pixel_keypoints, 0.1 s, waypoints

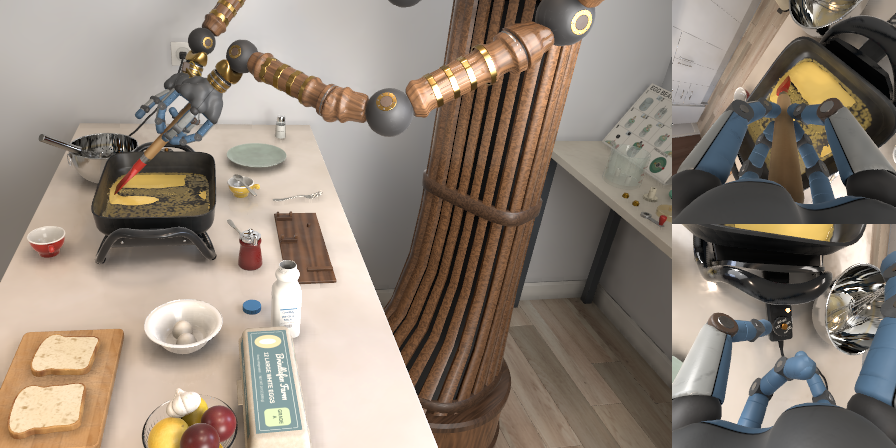R -500 -286 1871, -34 94 9, -81 -34 48, 55, tips 0 -37 179, 141 0 160, 0 38 178, 26 0 113. L -438 -237 1598, -72 65 24, -11 -45 89, 20, tips 0 20 178, 20 1 179, 0 -19 178, -19 0 178. Base. Camera 844, 8 -87 -49

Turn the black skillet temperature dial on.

R349304500347364499328354501t500499500i499500500m500501500r500500500 L366313511335357507334362515t498482489i472500483m501528482r530500480 B500500500
